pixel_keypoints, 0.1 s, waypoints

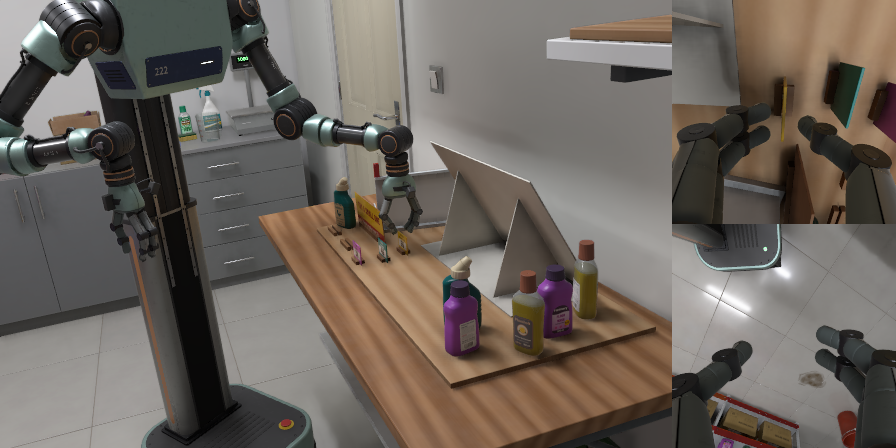R -424 54 1327, 11 94 33, 78 13 -61, 57, tips 0 -37 145, 12 36 146, -12 36 146. L 174 9 1663, 10 94 34, -95 19 -24, 24, tips 0 21 146, 12 -20 146, -12 -20 146. Base. Camera 667, -10 -94 -34

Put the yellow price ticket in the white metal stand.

R289456500290532501313541499t500500500i500501500m500501500 L562453505558519505570515504t500500500i500499500m500499500 B500500500
